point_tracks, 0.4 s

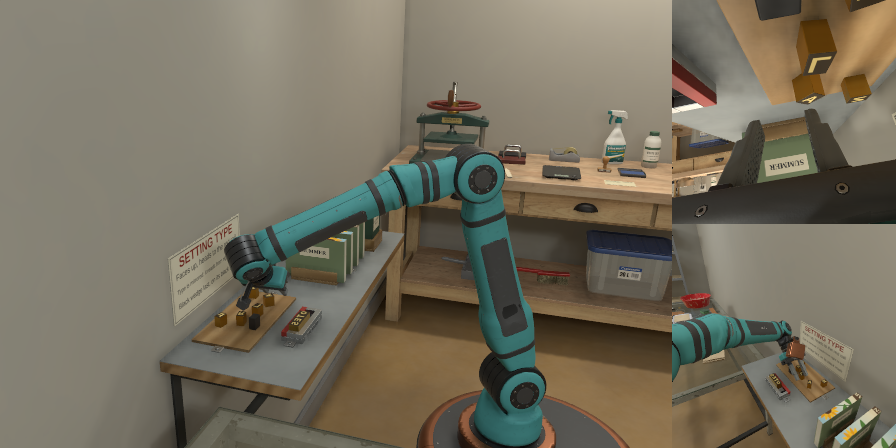R -155 168 1551, 20 42 89, -96 -9 26, 39. Base. Camera 738, 1 -94 -33
0: (259.8, 272.4, 1.445)
1: (285.3, 289.9, 1.544)
2: (263.5, 287.2, 1.559)
base: (0.000, 0.000, 0.000)

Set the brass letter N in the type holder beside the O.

0: (236.0, 262.5, 1.507)
1: (260.3, 279.7, 1.608)
2: (239.2, 277.5, 1.621)
